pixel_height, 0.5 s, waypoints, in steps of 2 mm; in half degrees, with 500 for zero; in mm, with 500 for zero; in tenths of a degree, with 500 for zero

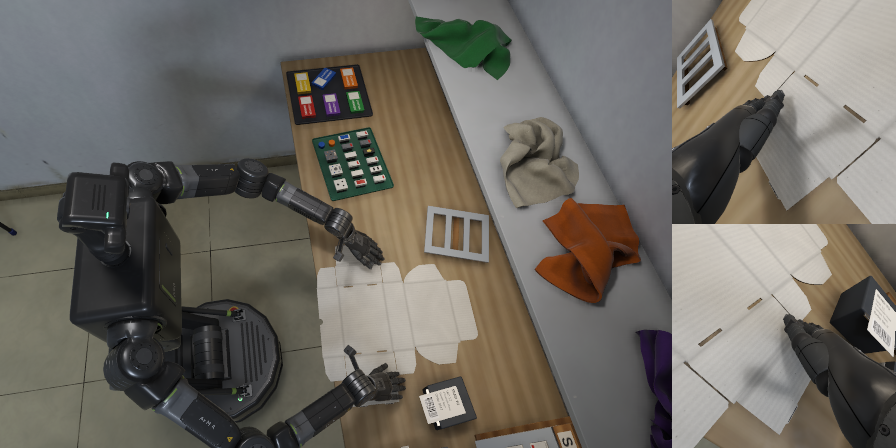R 148 1421 198, -22 97 -8, 93 23 29, 30, tips 55 104 74, 27 142 99, 4 155 100, -18 145 97, -39 121 88. L 103 1421 628, -24 97 2, -97 -24 11, 30, tips 55 -104 74, 26 -142 98, 5 -154 101, -18 -145 98, -39 -121 88. Base. Camera 2234, 3 88 47, 100 -3 0

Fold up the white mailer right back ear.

R361382406499499503499t500500500i500501497m501496504r500500500l500499500 L345257407501499502497t500500500i500500499m499502503r500501500l500498497 B500500500
